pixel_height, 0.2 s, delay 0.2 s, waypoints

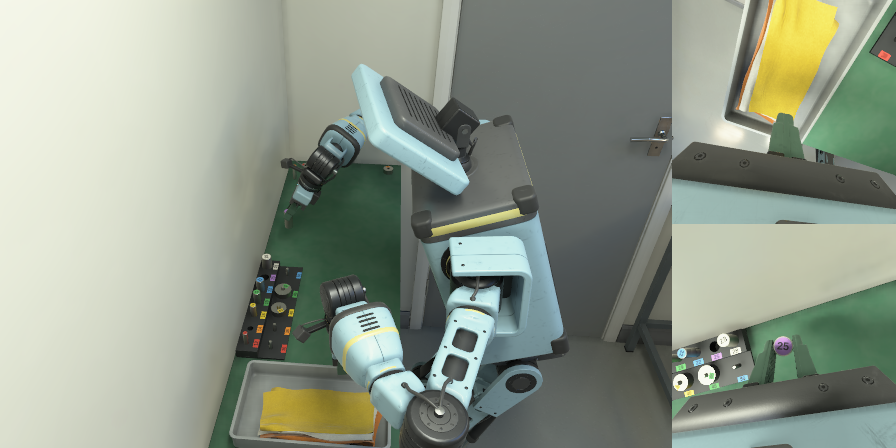R -139 1020 1401, -49 87 8, 17 0 98, 24. L 10 996 815, 0 100 0, -8 0 100, 0. Base. Camera 1148, 0 60 80, 100 0 0

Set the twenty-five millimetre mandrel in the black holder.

R282229129500494500476 L341367152 B500500500
